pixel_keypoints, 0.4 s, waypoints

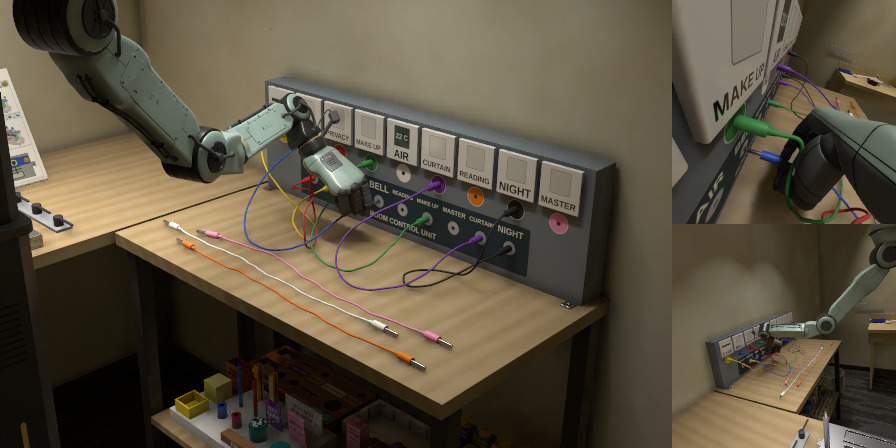R 47 -21 1993, 25 80 55, 59 32 -74, 0, tips 22 45 129, 25 63 131, 8 54 76, -13 52 67. Camera 1620, 0 -92 -39

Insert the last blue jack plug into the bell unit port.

R509414501518480502525485500t502511495i502490494m500500500r500500500
